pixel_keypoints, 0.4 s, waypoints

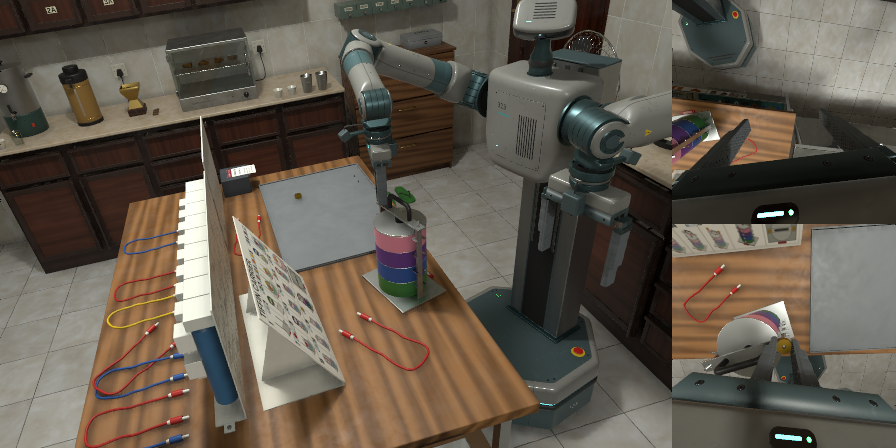R 123 -71 1325, 11 84 54, -7 -53 84, 25. L 454 69 939, 11 84 54, 49 42 -76, 128. Base. Camera 915, -11 -84 -53

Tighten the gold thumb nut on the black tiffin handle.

R542397499542460510547456488 L746472500771582500704526500 B500500500
